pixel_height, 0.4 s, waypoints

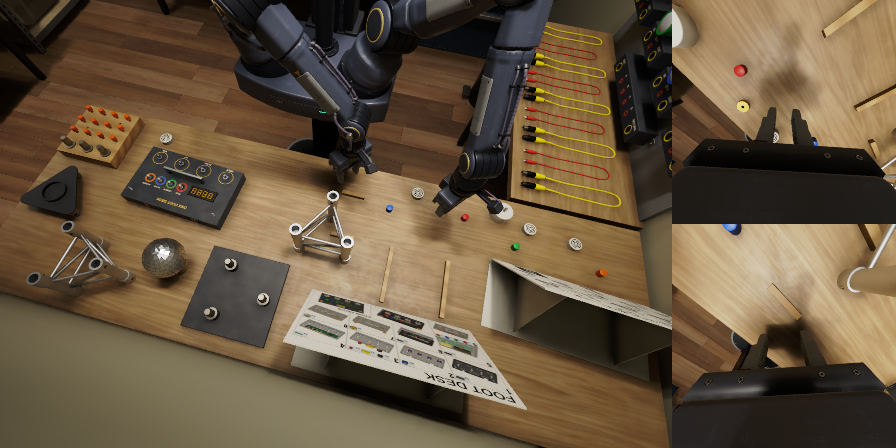R 60 795 507, -1 100 0, -81 0 -59, 45. L 318 770 383, 0 100 0, -80 0 -59, 22. Base. Camera 858, 3 92 40, 100 -3 0

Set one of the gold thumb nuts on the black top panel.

R347173063 L443208089 B490619501
